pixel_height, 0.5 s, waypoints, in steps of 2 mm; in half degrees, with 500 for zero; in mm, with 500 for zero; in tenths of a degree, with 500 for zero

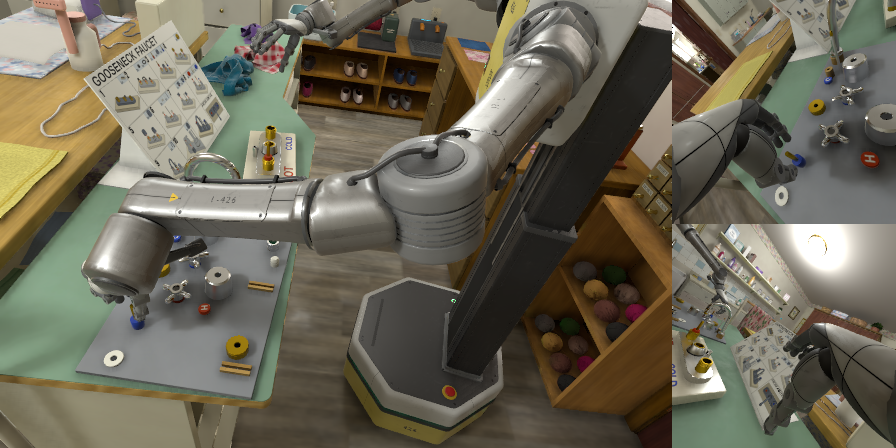R -132 448 1216, -40 79 -47, -52 -62 -59, 104, tips 9 -10 133, 25 112 135, 6 113 135, -11 113 131. L -261 568 412, 0 100 0, 74 0 -68, 36, tips 14 -24 134, 25 -76 135, 7 -76 136, -11 -43 71. Base. Camera 1479, 8 66 75, 99 -12 0

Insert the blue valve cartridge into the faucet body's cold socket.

R271059516500500500500t500500500i500500500m500500500r500500500 L135316436500500500493t500496500i500502500m500504500r500500499 B500499500
